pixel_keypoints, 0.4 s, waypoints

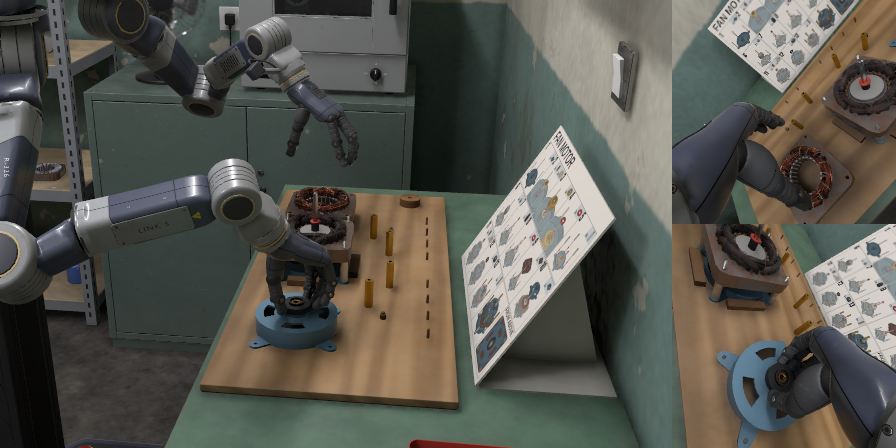R -61 116 1213, -2 92 39, 76 -24 61, 35, tips 15 22 124, 21 72 126, 4 72 125, -13 65 122, -28 67 109. L -32 -131 1523, -1 92 39, -91 -17 37, 96, tips 15 12 123, 21 -101 126, 4 -106 125, -13 -107 122, -28 -104 102. Base. Camera 643, 2 -92 -39

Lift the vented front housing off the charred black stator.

R459505501443623499475605502t500496500i500504500m500504500r500504500l500504500 L482304500456390499509403501t500500500i501496499m500500500r500500500l501499500 B500500500
